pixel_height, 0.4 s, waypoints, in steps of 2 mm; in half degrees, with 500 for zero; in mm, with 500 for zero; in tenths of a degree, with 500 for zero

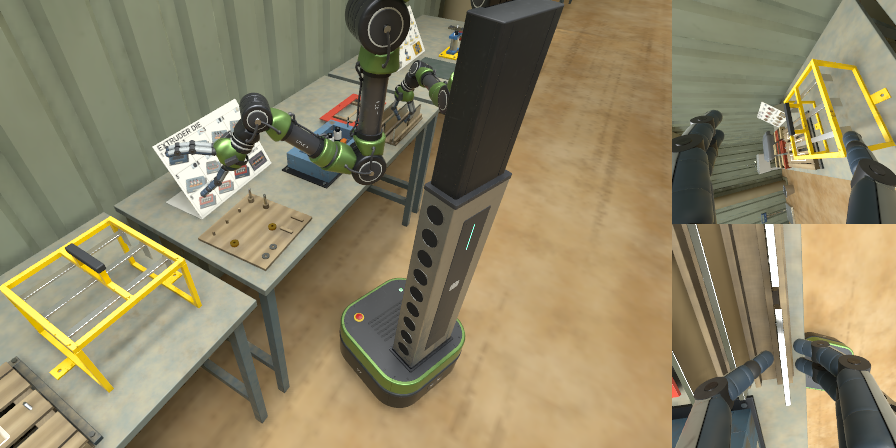R 318 900 1685, 7 100 -5, 84 -9 -53, 22, tips 0 -20 146, 12 19 147, -12 19 147. L -369 600 830, -91 34 -24, 33 94 9, 126, tips 0 75 145, 12 -74 147, -12 -74 147. Base. Camera 1846, 1 68 73, 100 -1 0

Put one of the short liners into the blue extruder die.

R402121464500500500499t500500500i500500500m500500500 L188172623 B500500500
